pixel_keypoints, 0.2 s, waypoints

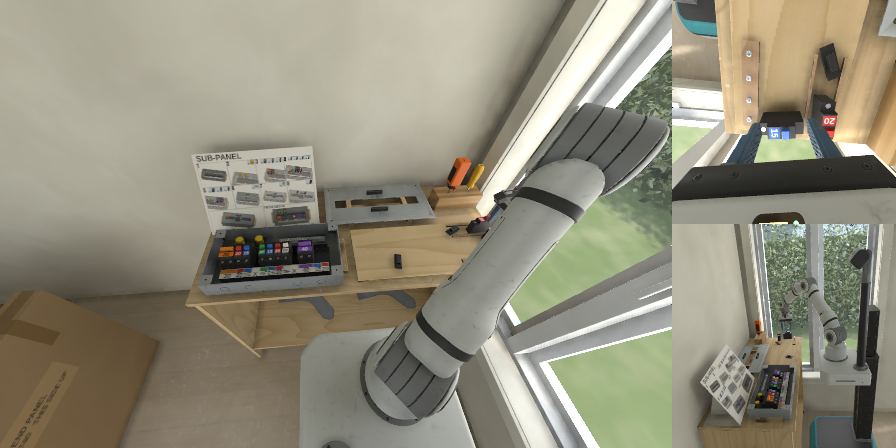R 547 9 752, -1 66 75, -26 -73 63, 60. Base. Head -5 49. Camera 694, 0 -66 -76

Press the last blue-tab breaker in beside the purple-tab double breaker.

R689462502676515502657489502 B500500500
